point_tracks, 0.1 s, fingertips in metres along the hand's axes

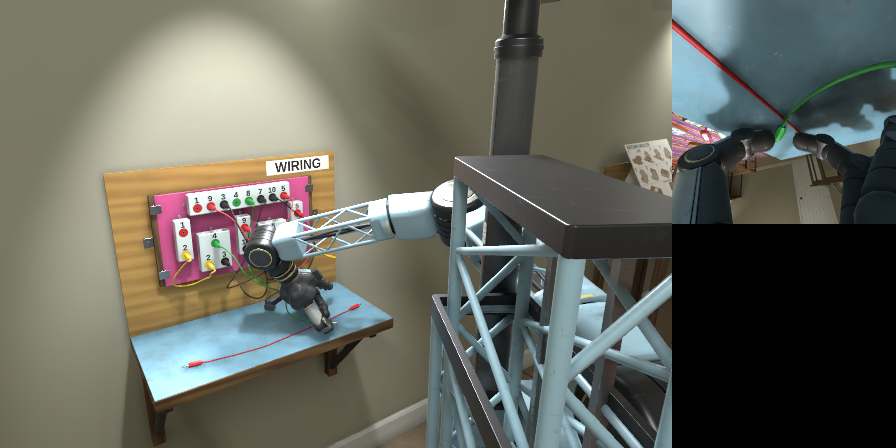R -20 254 1200, 54 72 43, -15 -42 89, 21, tips 0 -23 158, 30 125 157, 0 21 160, -30 123 159. Base. Camera 1342, -1 -96 -29
0: (301.2, 289.5, 1.147)
1: (328.4, 324.0, 1.181)
2: (326.3, 314.5, 1.218)
3 thumb: (0.000, -0.023, 0.158)
4 index: (0.030, 0.125, 0.157)
5 middle: (0.000, 0.021, 0.160)
6 ring: (-0.030, 0.123, 0.159)
base: (0.000, 0.000, 0.000)

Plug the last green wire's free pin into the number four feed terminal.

0: (301.2, 290.5, 1.148)
1: (328.4, 325.0, 1.182)
2: (326.2, 315.3, 1.219)
3 thumb: (0.000, -0.024, 0.158)
5 middle: (0.000, 0.022, 0.160)
6 ring: (-0.030, 0.125, 0.157)
